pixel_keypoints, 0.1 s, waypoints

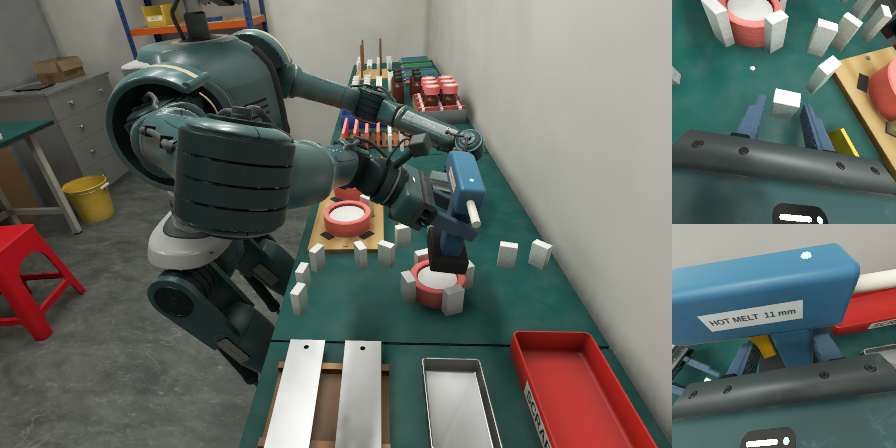R 203 -5 618, 90 41 15, -10 53 -84, 58. L 225 2 876, -42 89 -19, -79 -25 55, 45. Base. Camera 513, -8 -85 -52

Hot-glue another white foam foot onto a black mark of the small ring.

R559445499622476496630512502 L625405509593468509620478510 B500500500
